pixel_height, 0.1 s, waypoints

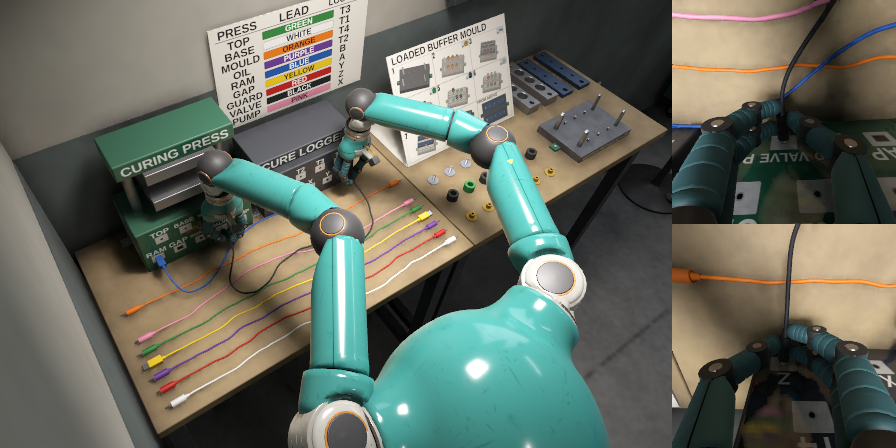R 84 977 939, -3 100 2, -76 -1 -65, 5, tips 0 -11 145, 12 11 146, -12 11 146. L -208 979 737, -3 100 5, -88 0 -48, 5, tips 0 11 145, 12 -11 147, -12 -12 147. Base. Camera 1025, 4 78 62, 100 -5 0

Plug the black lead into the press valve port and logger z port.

R349175048500499500495t500522488i500482492m500482492 L225234047500501500495t500476487i500519491m500520491 B501500500
